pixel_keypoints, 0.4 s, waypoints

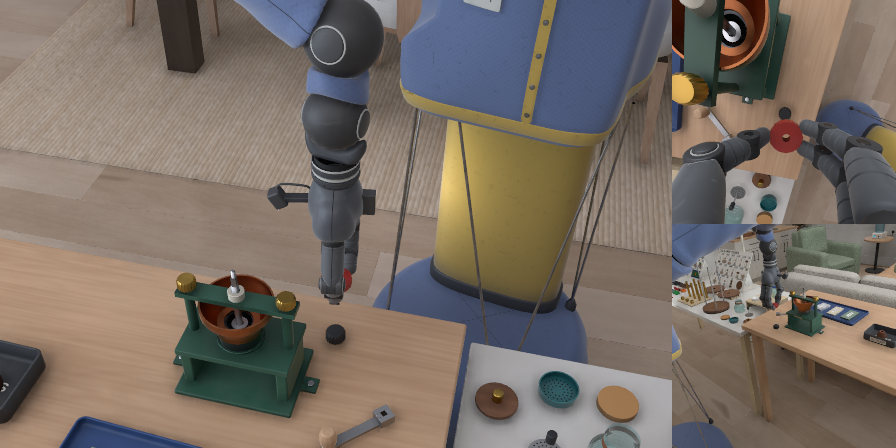R 1 72 1101, 1 74 67, 9 -67 74, 34, tips 0 -28 176, 15 29 178, -15 28 178. Camera 925, 0 -74 -67

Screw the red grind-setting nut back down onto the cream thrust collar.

R492434461493554469494523460t500513496i500490497m500491497
